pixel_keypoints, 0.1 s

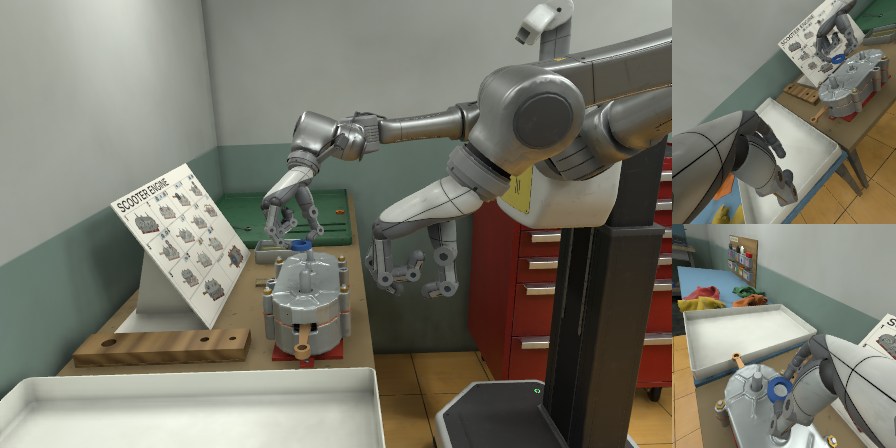R -68 38 853, 26 97 -1, -80 21 -56, 21, tips 15 24 122, 18 73 124, 7 49 68, -11 47 61. L 88 81 540, 4 95 30, 97 4 -25, 9, tips 17 -32 122, 18 -69 123, 7 -47 80, -10 -44 71. Base. Camera 1243, -4 -95 -30

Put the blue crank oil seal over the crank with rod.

R446445463469541458458547467t501507499i501493498m500500500r500500501 L576453500590606499560602501t500500500i500500500m499500500r500500499 B500500500
